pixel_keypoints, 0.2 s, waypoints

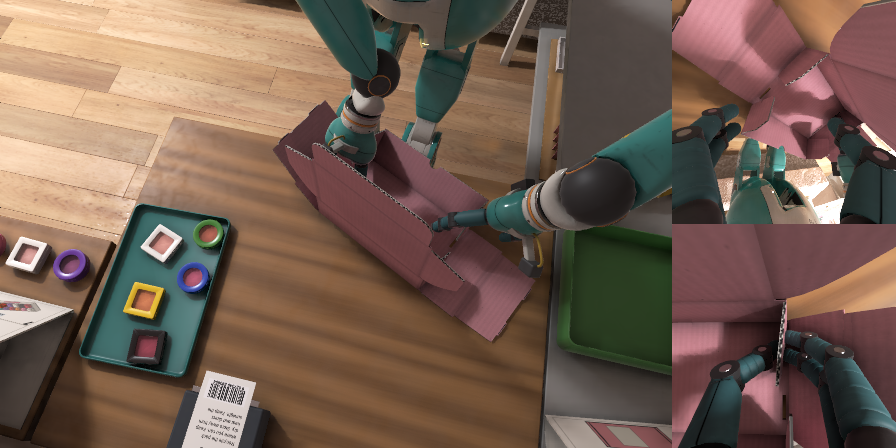R -4 -60 877, -27 69 68, -79 -56 26, 0, tips 0 -9 145, 12 7 146, -12 4 146. L 211 6 743, -29 17 94, -96 -5 -29, 98, tips 0 58 146, 12 -57 147, -12 -57 147. Base. Camera 817, -1 -39 -92

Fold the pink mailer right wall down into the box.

R517372508502455508493447508t500521489i500484494m500484491 L710515512617531498678503516t500501500i500499500m500499500 B500500501
